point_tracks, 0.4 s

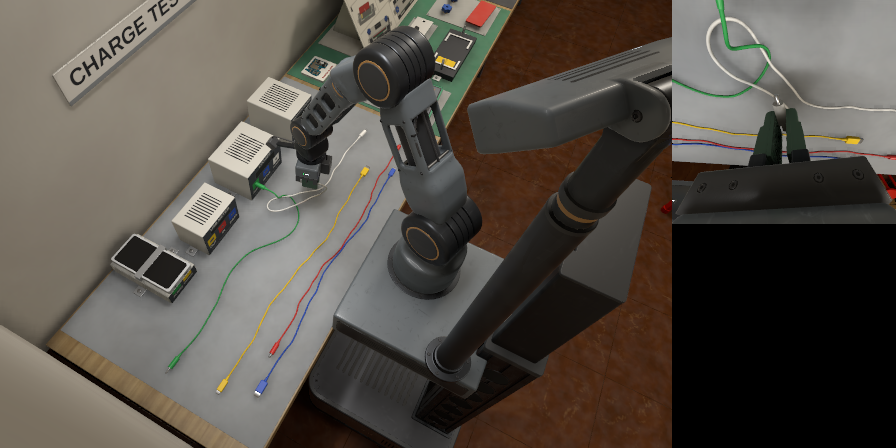R -63 -109 1203, -5 53 85, 21 -83 52, 9. Base. Camera 1050, 4 -52 -85
0: (310.3, 148.0, 1.101)
1: (308.5, 184.2, 1.195)
2: (311.2, 175.0, 1.211)
base: (0.000, 0.000, 0.000)

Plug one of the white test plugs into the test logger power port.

0: (299.9, 132.1, 1.137)
1: (299.0, 166.5, 1.234)
2: (302.6, 161.1, 1.244)
